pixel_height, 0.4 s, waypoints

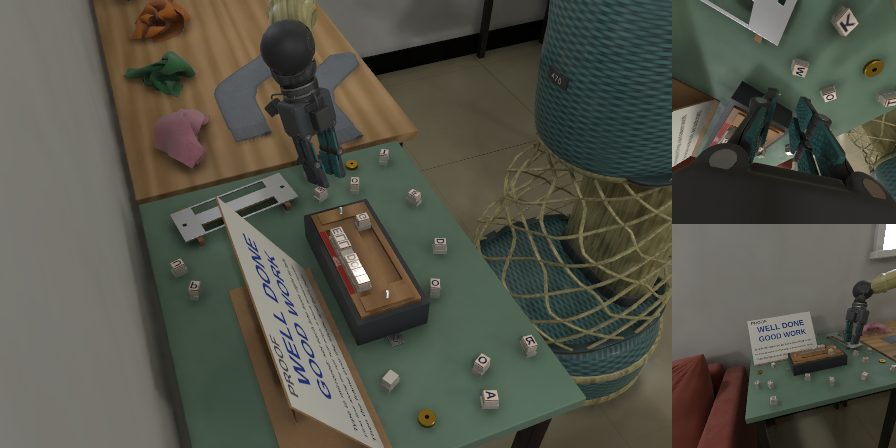R -36 728 874, 23 95 -21, 74 -3 67, 26. Camera 822, -2 70 71, 100 2 0

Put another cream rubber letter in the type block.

R323175066486494493500
